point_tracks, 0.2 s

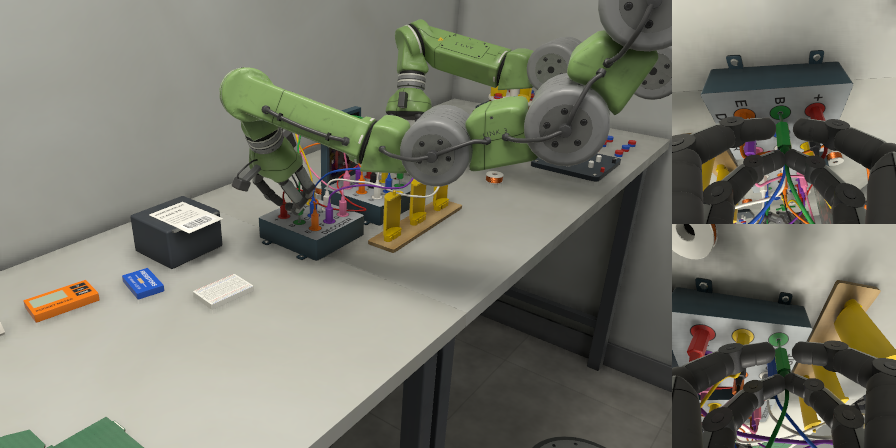R 146 -137 1357, -9 100 1, 90 8 -42, 12, tips 18 -14 131, 18 14 130, -18 6 145, -18 -6 143. L -80 -42 1165, 23 62 75, -74 -39 55, 12, tips 18 14 131, 18 -14 130, -18 -5 143, -18 8 145. Base. Camera 560, 0 -90 -43
0: (408.5, 102.6, 1.357)
1: (396.4, 158.5, 1.364)
2: (410.5, 159.2, 1.351)
3: (0.018, -0.014, 0.131)
4: (0.018, 0.014, 0.130)
5: (-0.018, 0.006, 0.145)
6: (-0.018, -0.006, 0.143)
10: (271.5, 153.6, 1.076)
11: (285.3, 196.8, 1.174)
12: (297.5, 203.2, 1.156)
13: (0.018, 0.014, 0.131)
14: (0.018, -0.014, 0.130)
15: (-0.018, -0.005, 0.143)
16: (-0.018, 0.008, 0.145)
base: (0.000, 0.000, 0.000)

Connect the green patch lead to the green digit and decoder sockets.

0: (408.3, 104.0, 1.357)
1: (396.1, 159.9, 1.365)
2: (410.2, 160.5, 1.351)
3: (0.018, -0.014, 0.130)
5: (-0.018, -0.008, 0.138)
6: (-0.018, 0.001, 0.140)
10: (271.9, 155.3, 1.077)
11: (285.6, 198.2, 1.176)
12: (297.9, 204.7, 1.158)
13: (0.018, 0.014, 0.130)
15: (-0.018, 0.001, 0.140)
16: (-0.018, -0.005, 0.138)
